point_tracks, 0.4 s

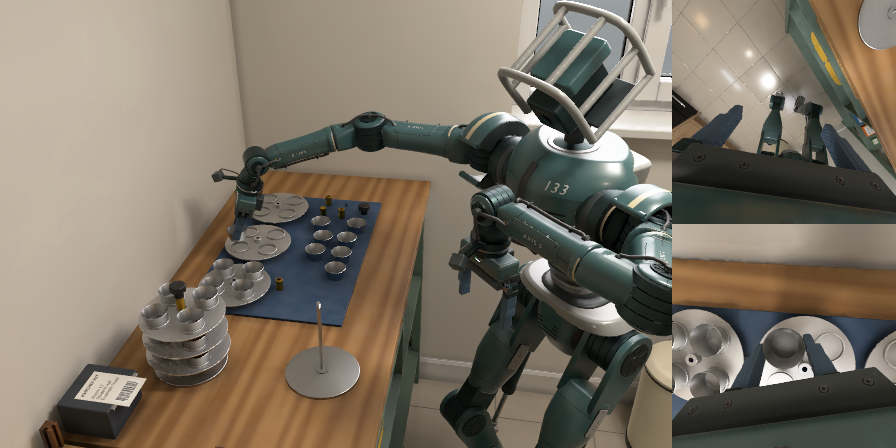R -263 14 1837, -29 82 48, -8 -53 85, 52. L 274 148 1271, 4 86 51, -46 -44 77, 110. Base. Camera 1021, -4 -86 -51
0: (246.9, 189.9, 1.779)
1: (235.8, 235.4, 1.806)
2: (236.9, 221.0, 1.868)
10: (488.5, 248.6, 1.210)
11: (462.2, 285.3, 1.322)
12: (506.3, 322.8, 1.221)
base: (0.000, 0.000, 0.000)

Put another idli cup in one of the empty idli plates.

0: (248.3, 198.2, 1.789)
1: (237.4, 242.4, 1.820)
2: (238.3, 229.6, 1.873)
10: (488.4, 248.7, 1.210)
11: (462.1, 285.3, 1.322)
12: (506.3, 322.8, 1.221)
